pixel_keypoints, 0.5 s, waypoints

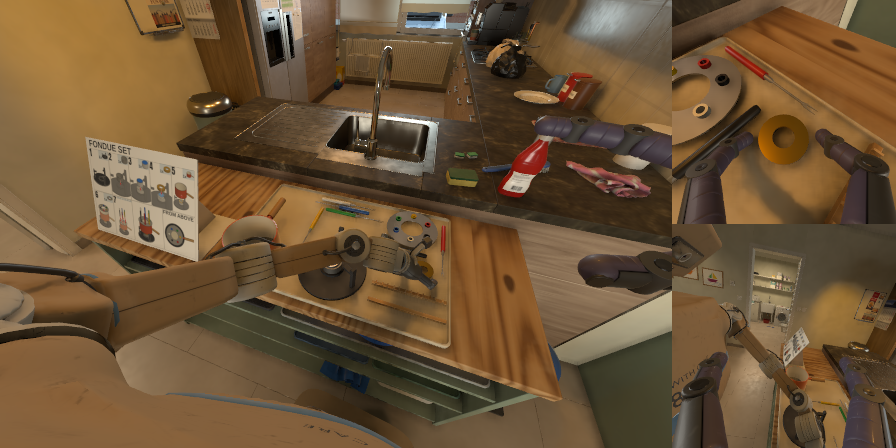R 173 -31 168, -94 -18 28, 31 -77 56, 126, tips 0 -74 146, 0 74 147. L 244 129 664, 64 28 72, 44 64 -63, 72, tips 0 45 146, 0 -44 147. Base. Head 22 45. Camera 585, 0 -70 -71

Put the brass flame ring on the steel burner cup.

R915474499774567500716354499 L567556501594584507575552495t500492500i500506500 B500500500 E500499
